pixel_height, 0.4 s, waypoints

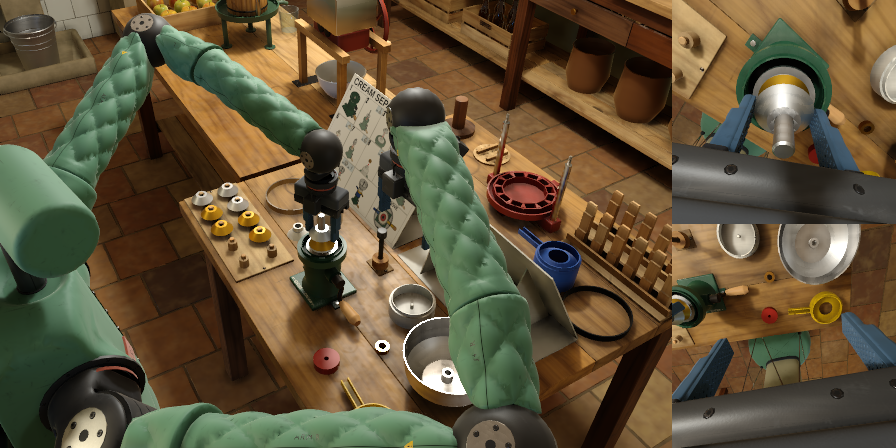R 120 719 849, 0 100 0, 55 0 -84, 110. L -30 936 1077, 0 100 0, 84 0 -55, 56. Base. Camera 1112, 0 65 76, 100 0 0

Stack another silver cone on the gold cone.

R405221393500500500500 L321237154500498499494
